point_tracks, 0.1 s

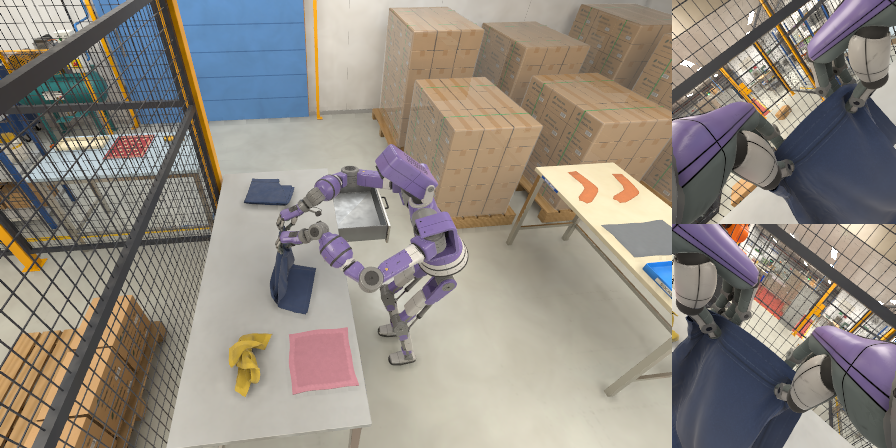R -243 30 1658, -32 77 55, -88 -3 -47, 0, tips 17 47 121, 24 58 125, 4 55 124, -13 52 122. L -231 110 1573, -34 66 67, 93 36 11, 0, tips 17 -46 121, 22 -60 126, 3 -56 124, -13 -53 122. Base. Camera 2262, 1 -74 -68
0: (290.2, 209.4, 1.592)
1: (285.9, 229.4, 1.663)
2: (281.9, 229.4, 1.654)
3: (0.017, 0.047, 0.121)
4: (0.024, 0.058, 0.125)
5: (0.004, 0.055, 0.124)
6: (-0.013, 0.052, 0.122)
10: (290.4, 230.2, 1.493)
11: (285.8, 248.2, 1.575)
12: (281.6, 246.6, 1.572)
13: (0.017, -0.046, 0.121)
14: (0.022, -0.060, 0.126)
15: (0.003, -0.056, 0.124)
16: (-0.013, -0.053, 0.122)
base: (0.000, 0.000, 0.000)

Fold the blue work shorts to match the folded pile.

0: (287.0, 209.4, 1.590)
1: (282.8, 229.4, 1.661)
2: (278.7, 229.3, 1.652)
3: (0.019, 0.068, 0.110)
4: (0.020, 0.039, 0.117)
5: (0.005, 0.047, 0.120)
10: (287.2, 230.2, 1.491)
11: (282.7, 248.2, 1.573)
12: (278.5, 246.6, 1.570)
13: (0.019, -0.067, 0.110)
14: (0.020, -0.040, 0.117)
15: (0.004, -0.049, 0.121)
base: (-0.013, 0.000, 0.000)
